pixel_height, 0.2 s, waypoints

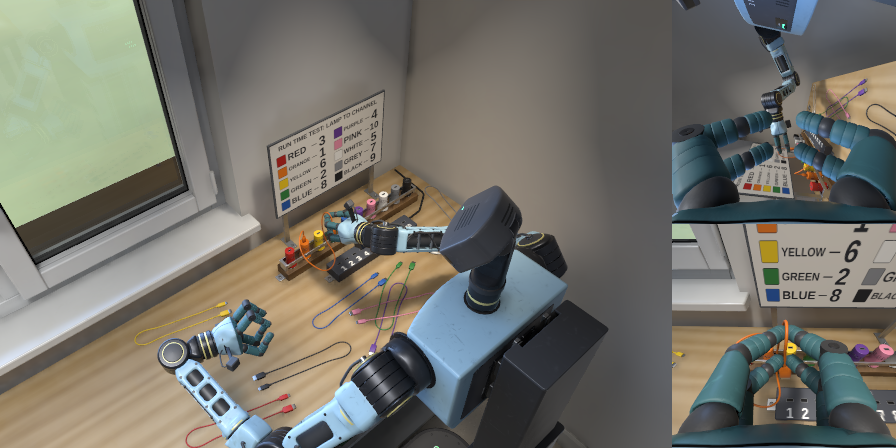R -31 1090 1112, -61 39 69, 75 0 66, 0, tips 19 -3 132, 19 7 132, -19 9 131, -19 -7 131. L -158 1036 739, 92 -1 39, 7 98 -16, 19, tips 19 18 109, 19 -18 109, -19 -18 109, -19 18 109. Base. Camera 1294, -1 70 71, 100 2 0

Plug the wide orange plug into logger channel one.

R338233163514503513500t500513493i500480489m500484492r500517491 L272321259500500500501t500500500i500500500m500500500r500499500 B500500500
